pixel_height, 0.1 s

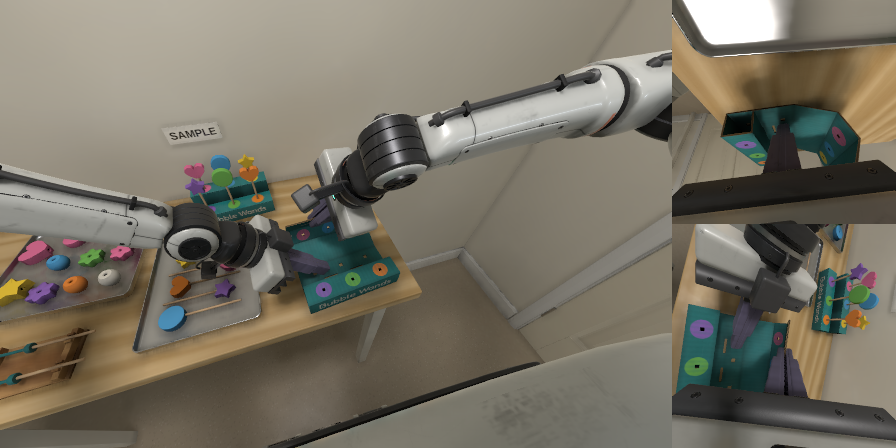R -41 344 324, -39 83 41, -31 -54 79, 2. L -30 426 262, 61 75 26, -38 -1 92, 0. Base. Camera 445, 0 74 67, 100 0 0

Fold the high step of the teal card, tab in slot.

R316218103500500500513 L320270008498500502500 B500500500
